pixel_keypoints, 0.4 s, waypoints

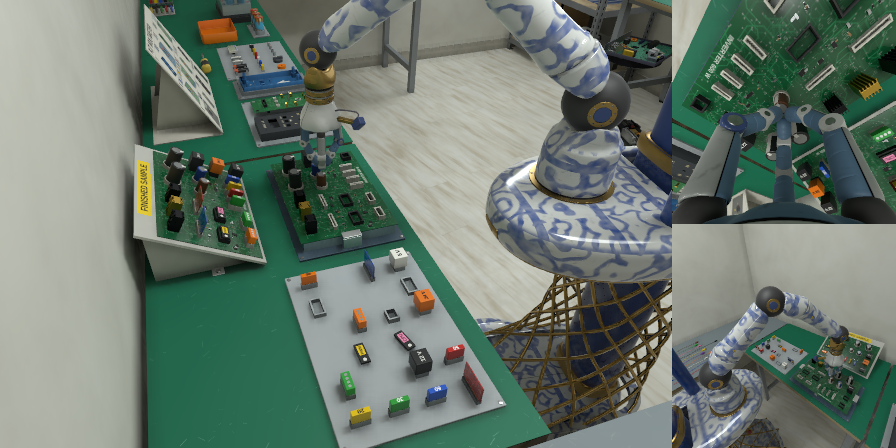R -31 -139 1150, 1 79 62, -85 33 -41, 4, tips 0 -11 146, 9 5 145, -8 4 145. Base. Camera 697, -2 -79 -62

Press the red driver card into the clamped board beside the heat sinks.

R512371389522446399504454393t500492500i507505501m491505501 B500500500
